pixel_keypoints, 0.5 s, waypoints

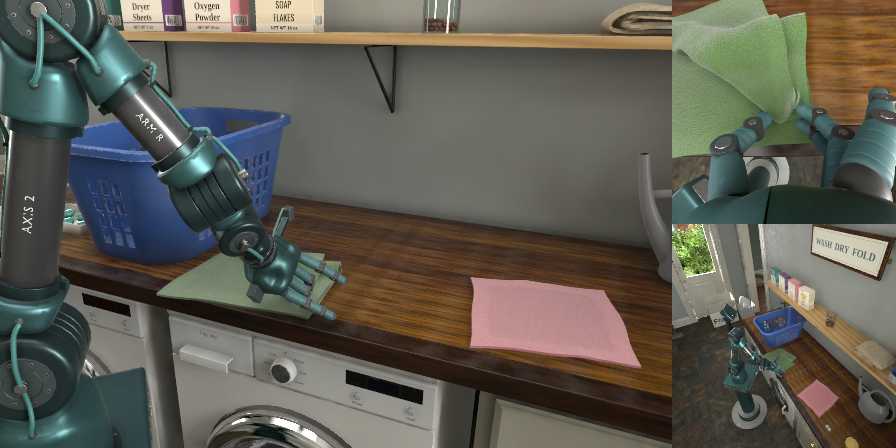R -85 121 996, 26 49 83, 92 15 -37, 29, tips 0 -25 144, 35 95 135, 12 23 147, -12 23 146, -35 96 135. Camera 1418, 0 -94 -35

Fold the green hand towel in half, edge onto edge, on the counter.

R431553500438589504471600496t500489500i500508494m500511500r500511500l500506494
